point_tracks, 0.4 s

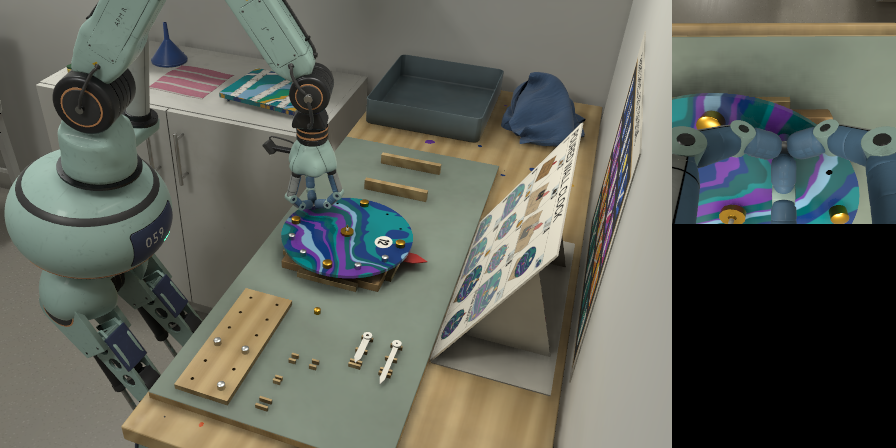R -45 -36 1382, -1 82 58, 78 -36 52, 7, tips 0 -11 132, 10 6 132, -10 6 132. Base. Camera 836, 2 -82 -58
0: (311.6, 151.9, 1.313)
1: (306.9, 207.1, 1.375)
2: (317.5, 202.5, 1.389)
3: (0.000, -0.011, 0.132)
4: (0.010, 0.006, 0.132)
5: (-0.010, 0.006, 0.132)
base: (0.000, 0.000, 0.000)

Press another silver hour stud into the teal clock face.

0: (311.6, 154.2, 1.316)
1: (308.2, 208.6, 1.380)
2: (316.2, 205.1, 1.390)
3: (0.000, -0.009, 0.131)
4: (0.007, 0.004, 0.130)
5: (-0.007, 0.004, 0.130)
